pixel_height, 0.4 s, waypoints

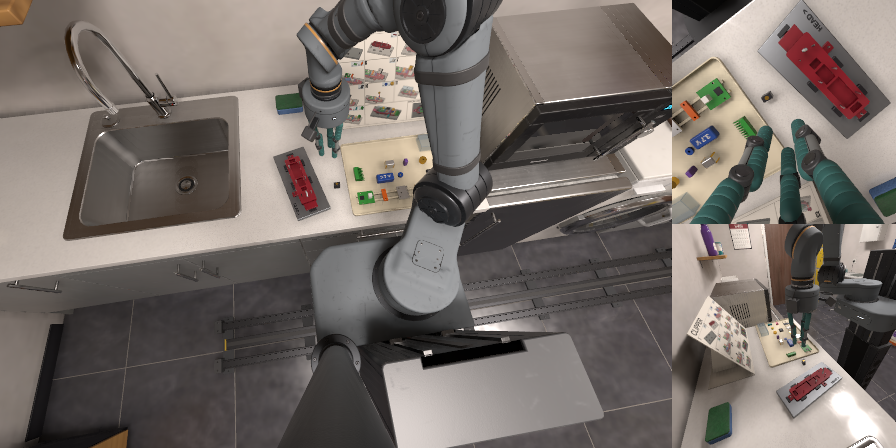R -20 606 456, 0 100 1, -95 0 -32, 26. Base. Camera 768, 0 93 36, 100 0 0

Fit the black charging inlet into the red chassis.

R335157161499447500500
